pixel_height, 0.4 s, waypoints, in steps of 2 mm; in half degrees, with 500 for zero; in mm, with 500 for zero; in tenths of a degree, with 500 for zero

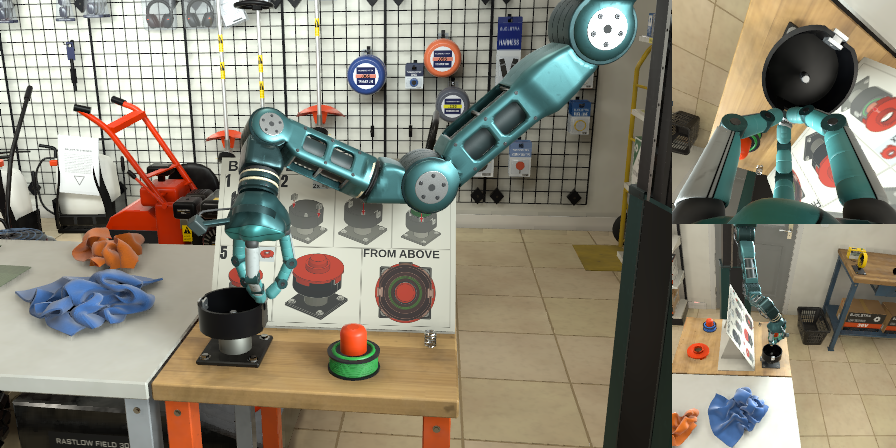R -122 426 1027, 0 100 2, 15 -2 99, 8, tips 0 -10 151, 11 6 152, -12 7 152. Base. Camera 1385, -1 30 95, 100 2 0

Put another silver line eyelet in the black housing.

R260290479499499499492t500502499i487496494m512498494 B500500500
